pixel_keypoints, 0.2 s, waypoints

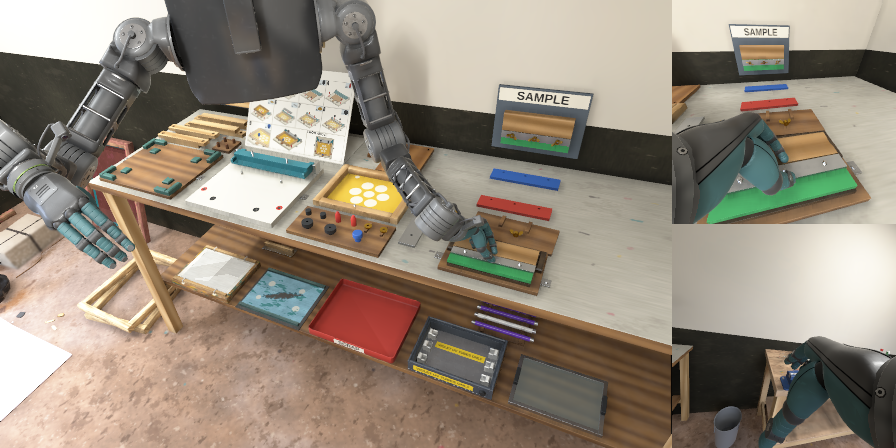R -329 23 733, 59 65 48, 49 18 -85, 96, tips 15 -12 123, 21 106 124, 4 106 125, -13 107 122. L 382 73 1177, 57 76 32, -39 59 -71, 7, tips 15 -31 124, 16 -62 125, 6 -43 71, -10 -41 64. Base. Camera 869, -9 -78 -62

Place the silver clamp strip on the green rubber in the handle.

R215441500 L631487500653550498655536503t500504500i499493501m500499502r500500502 B500500500
